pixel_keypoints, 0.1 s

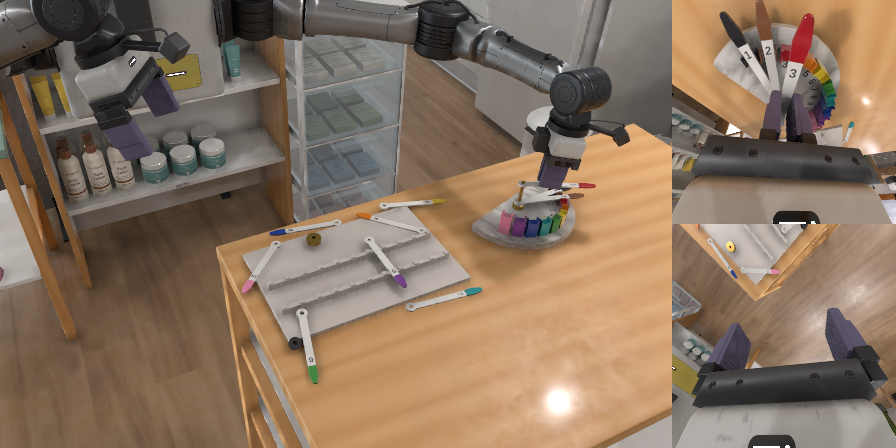R -241 -127 835, 34 74 58, -14 65 -75, 94. L 389 -82 1171, -9 80 60, -13 58 -80, 11. Base. Camera 768, 0 -77 -64

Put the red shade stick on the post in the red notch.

R264228500 L729347506711440507709432500 B500500500
